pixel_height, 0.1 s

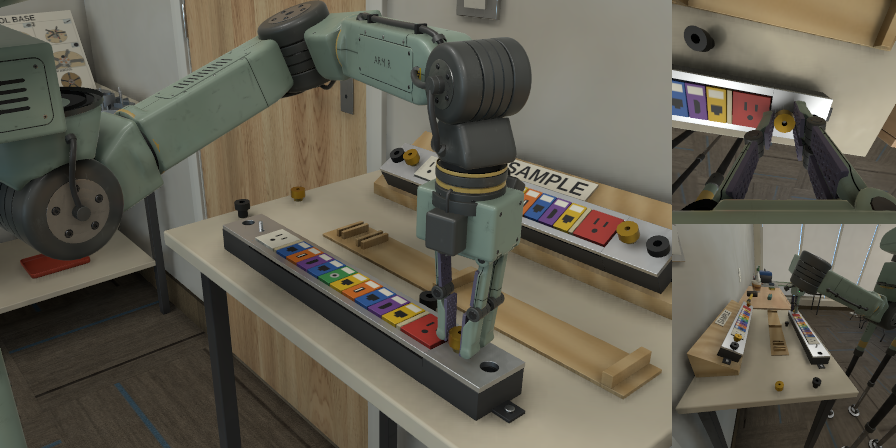R 117 374 593, 0 100 0, 74 0 -68, 23. Base. Camera 438, -1 40 92, 100 2 0

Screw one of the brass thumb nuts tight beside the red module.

R462327064500523500490 B500500500
